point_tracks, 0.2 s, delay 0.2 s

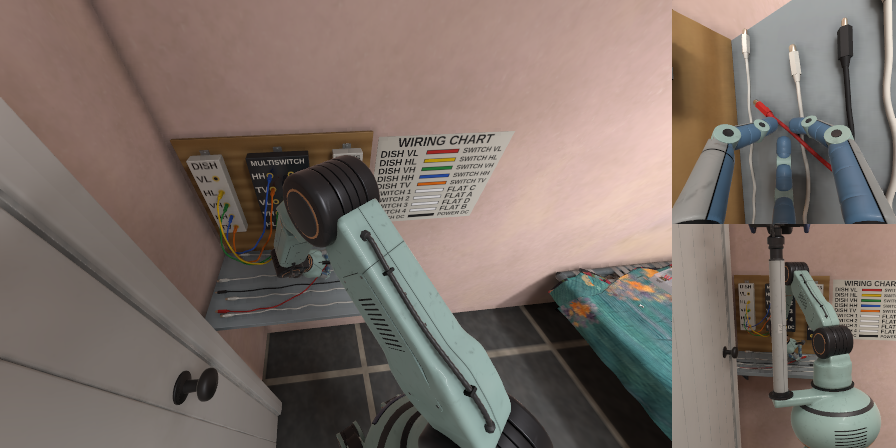R -42 152 833, 36 21 91, -45 89 -3, 16, tips 0 -17 147, 13 7 146, -14 8 146. Base. Head -25 43. Camera 1544, 0 -73 -69
0: (308.6, 262.3, 0.723)
1: (325.9, 259.6, 0.833)
2: (321.5, 268.4, 0.832)
3: (0.000, -0.017, 0.147)
4: (0.013, 0.007, 0.146)
5: (-0.014, 0.008, 0.146)
base: (0.000, 0.000, 0.000)
head: (-0.434, 0.759)

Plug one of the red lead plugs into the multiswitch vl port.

0: (308.8, 261.3, 0.720)
1: (326.5, 257.9, 0.830)
2: (321.3, 268.5, 0.828)
3: (0.000, -0.020, 0.147)
4: (0.019, 0.012, 0.147)
5: (-0.018, 0.010, 0.147)
